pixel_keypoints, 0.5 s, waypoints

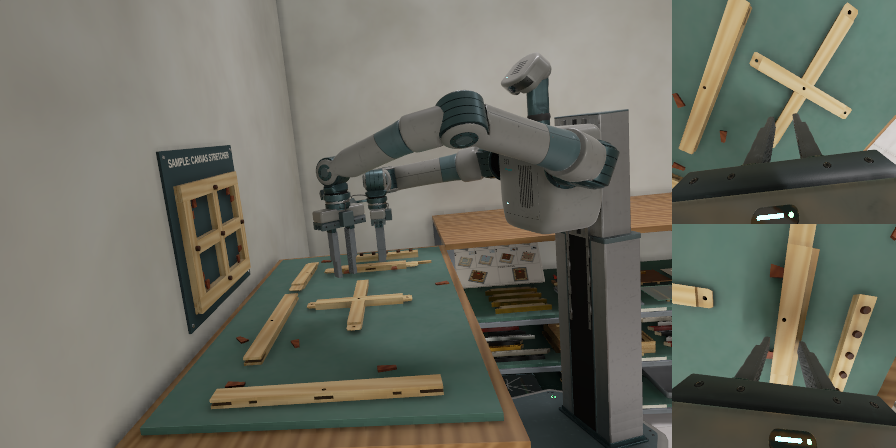R 158 108 1662, 11 98 17, 12 -18 98, 52. L 25 120 1264, 12 98 17, 85 -19 49, 33. Base. Camera 1314, -12 -98 -17

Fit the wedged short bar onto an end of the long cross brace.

R542504504 L503500500517564500500571500 B500500500
